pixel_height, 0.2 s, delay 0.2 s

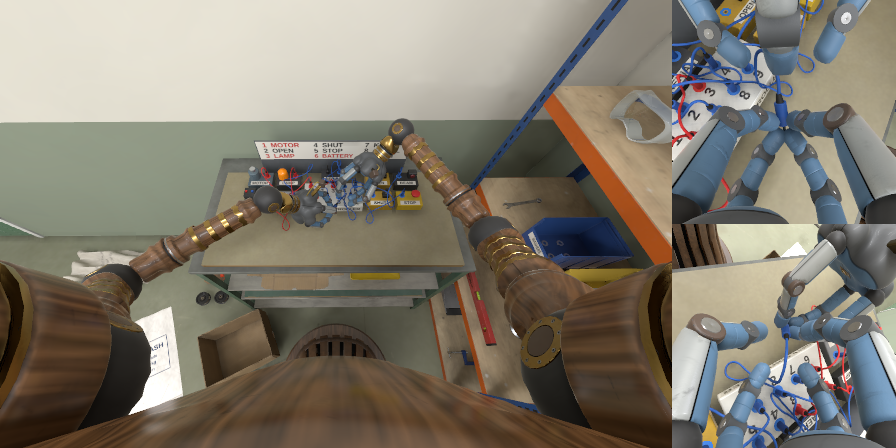R 38 721 537, -61 69 -38, -50 3 87, 58, tips 0 -39 179, 38 0 179, 0 39 179, -39 0 179. L -25 777 501, 62 72 32, 78 -49 -39, 7, tips 0 17 177, 17 -3 177, 1 -10 173, -10 2 173. Base. Head 0 60. Camera 920, 0 87 50, 100 0 0

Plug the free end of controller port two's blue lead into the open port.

R335204159492494500501t500500500i500500500m500500500r500500500 L328210143500500500493t500492496i489509494m499502499r503498498 B500500500 E501500
